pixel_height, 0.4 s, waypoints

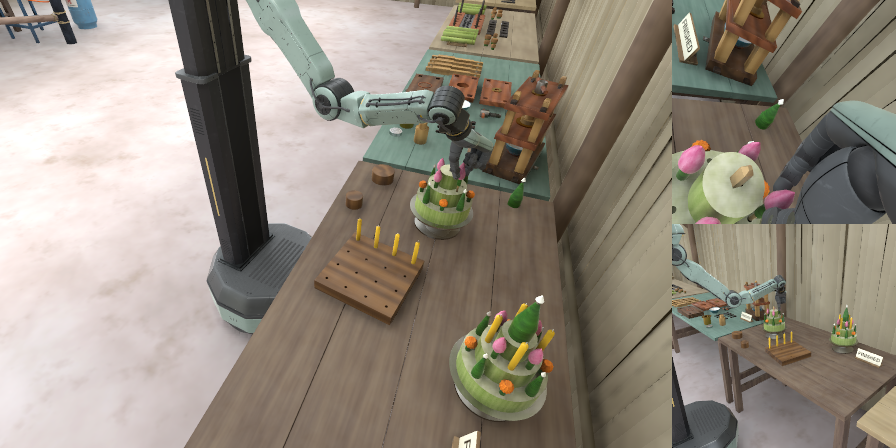R 377 612 928, 3 100 -1, 91 -2 41, 5, tips 20 38 148, 21 72 150, 8 53 79, -14 50 71. Base. Camera 847, 2 66 75, 100 -2 0

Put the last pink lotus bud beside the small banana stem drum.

R460177216500500500495t500504499i501495499m500500500r500500500 B500500500
